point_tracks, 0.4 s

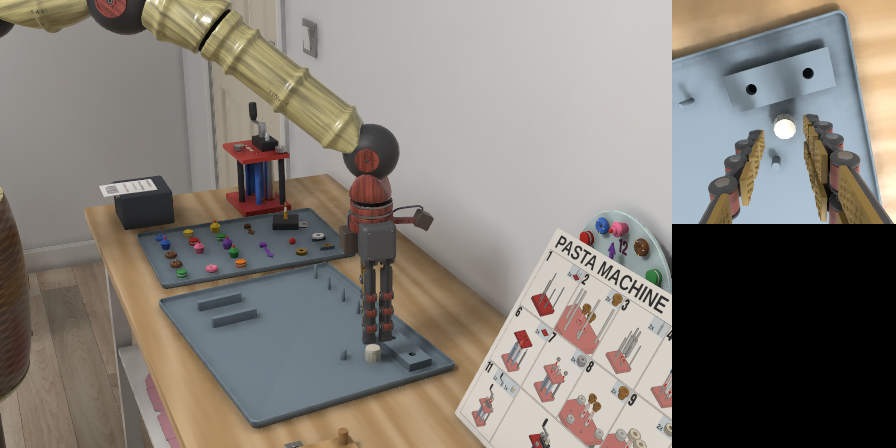R 57 154 1442, 2 93 37, 25 35 -90, 36. Base. Camera 745, -1 -93 -37
0: (370.9, 251.1, 1.397)
1: (366.6, 313.8, 1.467)
2: (376.8, 330.2, 1.416)
base: (0.000, 0.000, 0.000)

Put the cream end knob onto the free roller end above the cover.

0: (372.0, 269.4, 1.408)
1: (367.6, 330.8, 1.478)
2: (377.7, 347.6, 1.427)
